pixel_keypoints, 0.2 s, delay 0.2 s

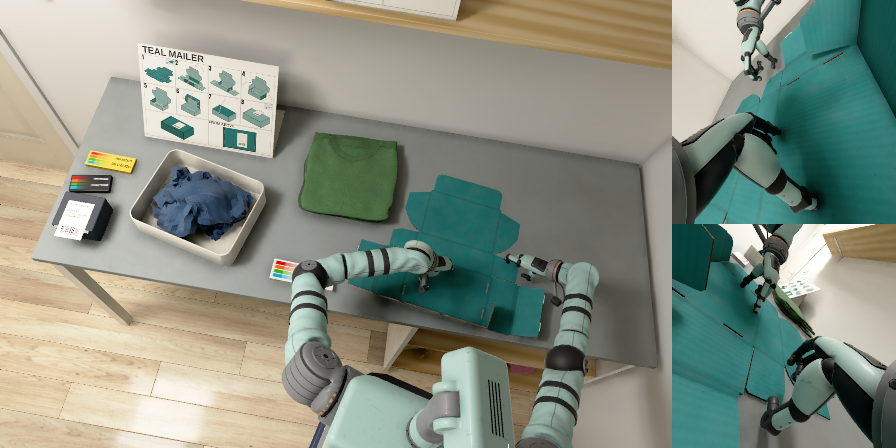R 525 133 1602, -28 25 93, -76 -65 -6, 32, tips 13 9 91, 13 69 91, 5 37 63. L 295 148 1595, -6 43 90, -94 27 -19, 62, tips 13 11 102, 13 -91 103, 5 -37 62. Base. Camera 1496, 5 -43 -90

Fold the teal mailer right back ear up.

R700556505680574505670558506t500500500i500500500m501500499 L608554507587581507608572505t504494501i502499499m500500500 B500500500
